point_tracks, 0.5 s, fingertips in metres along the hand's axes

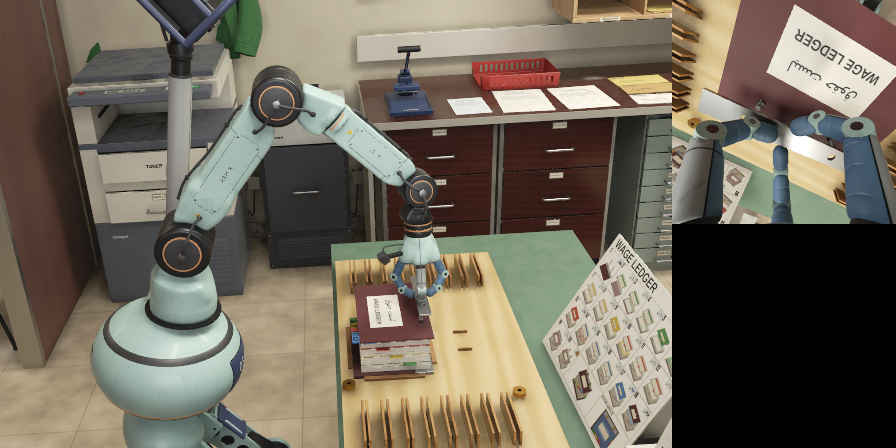R 185 161 1744, 7 95 32, 3 -32 95, 22, tips 0 -16 129, 19 5 132, -20 7 132. Base. Camera 1058, -5 -90 -44
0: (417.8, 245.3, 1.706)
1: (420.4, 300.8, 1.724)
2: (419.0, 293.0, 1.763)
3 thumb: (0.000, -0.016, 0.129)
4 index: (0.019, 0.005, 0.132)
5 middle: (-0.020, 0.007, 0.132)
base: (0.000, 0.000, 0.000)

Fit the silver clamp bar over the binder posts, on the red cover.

0: (415.5, 246.6, 1.713)
1: (417.8, 300.3, 1.739)
2: (416.5, 295.4, 1.764)
3 thumb: (0.000, -0.015, 0.129)
4 index: (0.008, 0.004, 0.126)
5 middle: (-0.008, 0.005, 0.126)
